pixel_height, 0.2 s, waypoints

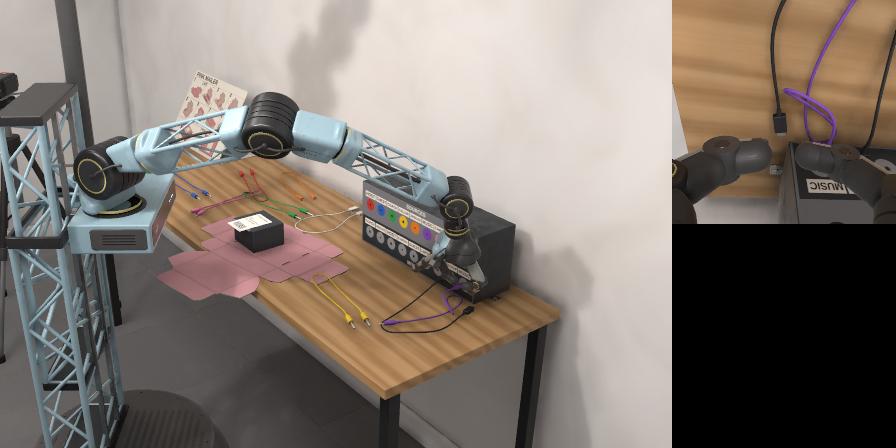R 316 1014 1812, 14 97 22, -66 -7 74, 18, tips 0 -22 158, 30 125 157, 0 19 160, -30 124 157. Base. Camera 1112, 0 42 91, 100 0 0

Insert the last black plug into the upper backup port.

R459286093499499500499t500501500i500500500m500500500r500500500 B500500500
